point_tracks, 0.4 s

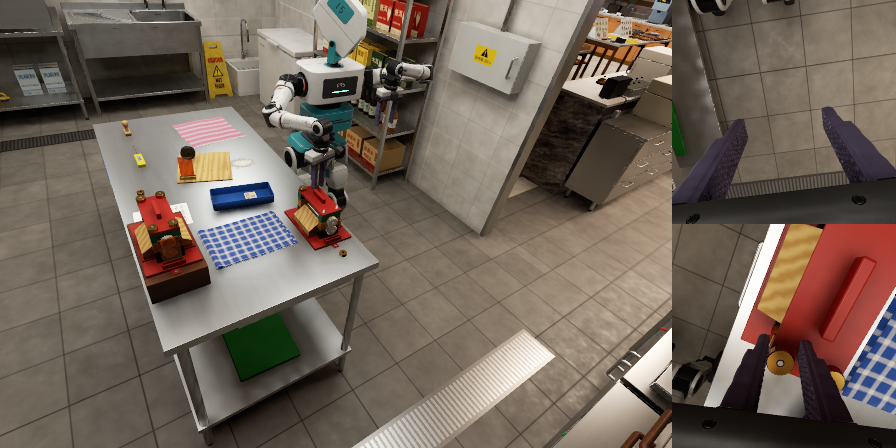R -77 -163 1529, -10 77 64, -67 42 -61, 31. L 238 -506 1818, -10 77 63, 83 -28 48, 80. Base. Camera 1005, 10 -77 -63
0: (318.7, 158.7, 1.452)
1: (320.8, 181.7, 1.544)
2: (312.2, 186.1, 1.513)
10: (387.7, 97.2, 1.742)
11: (390.7, 119.5, 1.842)
12: (375.1, 122.5, 1.795)
base: (0.000, 0.000, 0.000)

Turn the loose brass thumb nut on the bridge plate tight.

0: (316.4, 156.0, 1.467)
1: (318.9, 179.2, 1.558)
2: (310.3, 183.4, 1.527)
10: (387.6, 97.2, 1.742)
11: (390.6, 119.5, 1.842)
12: (375.0, 122.5, 1.794)
